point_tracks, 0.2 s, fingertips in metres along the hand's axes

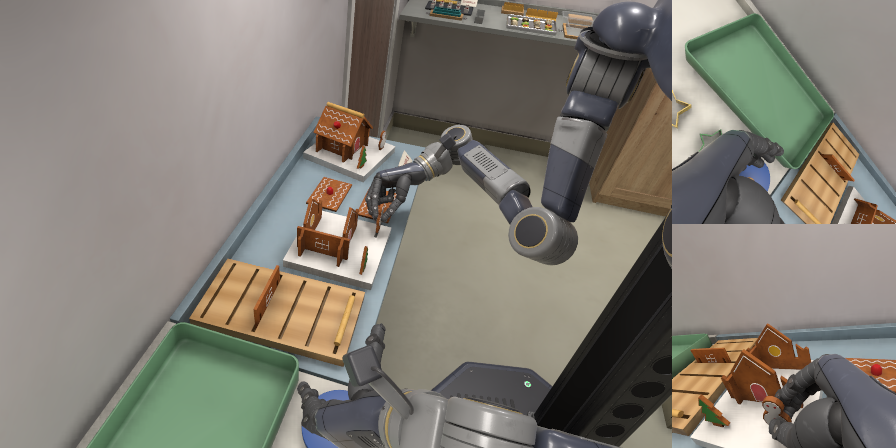R 96 -20 1023, -33 93 -15, -94 -31 14, 1, tips 15 38 124, 23 55 126, 7 54 126, -10 43 56, -22 41 51. L 7 167 566, -6 -34 94, 72 -67 -19, 96, tips 15 12 123, 21 -106 124, 4 -106 125, -13 -107 122, -28 -104 102. Base. Camera 722, 5 -75 -66
0: (396.6, 163.1, 1.040)
1: (384.4, 215.4, 1.021)
2: (374.9, 212.4, 1.024)
3 thumb: (0.015, 0.038, 0.124)
4 index: (0.023, 0.055, 0.126)
5 middle: (0.007, 0.054, 0.126)
6 ring: (-0.010, 0.043, 0.056)
7 little: (-0.022, 0.041, 0.051)
10: (349.9, 439.6, 0.453)
11: (376.6, 332.7, 0.555)
12: (306.4, 391.8, 0.577)
13 thumb: (0.015, 0.012, 0.123)
14 index: (0.021, -0.106, 0.124)
15 middle: (0.004, -0.106, 0.125)
16 ring: (-0.013, -0.107, 0.122)
17 little: (-0.028, -0.104, 0.102)
base: (0.000, 0.000, 0.000)

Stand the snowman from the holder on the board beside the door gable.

0: (395.8, 166.2, 1.045)
1: (383.4, 218.3, 1.027)
2: (374.6, 215.5, 1.030)
3 thumb: (0.015, 0.049, 0.120)
4 index: (0.023, 0.051, 0.124)
5 middle: (0.006, 0.046, 0.122)
7 little: (-0.021, 0.041, 0.051)
10: (350.0, 439.4, 0.453)
11: (376.7, 332.5, 0.555)
12: (306.4, 391.7, 0.577)
